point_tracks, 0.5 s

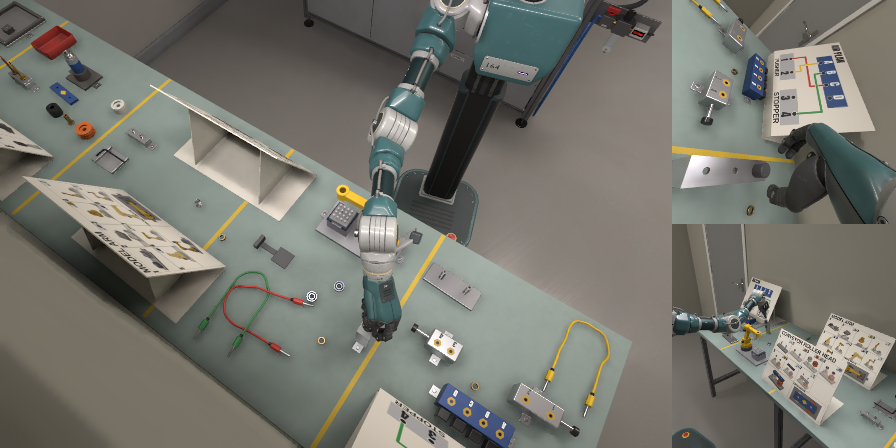R 81 210 915, -31 57 77, 44 80 -41, 46, tips 15 16 124, 24 77 126, 6 77 126, -10 40 66, -22 39 59. Base. Camera 1076, 0 -45 -89
0: (394.3, 294.4, 0.823)
1: (364.5, 304.7, 0.928)
2: (379.0, 331.5, 0.901)
3: (0.015, 0.016, 0.124)
4: (0.024, 0.077, 0.126)
5: (0.006, 0.077, 0.126)
6: (-0.010, 0.040, 0.066)
7: (-0.022, 0.039, 0.059)
base: (0.000, 0.000, 0.000)

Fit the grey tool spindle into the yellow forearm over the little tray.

0: (391.3, 301.1, 0.859)
1: (363.0, 310.1, 0.965)
2: (376.7, 336.3, 0.938)
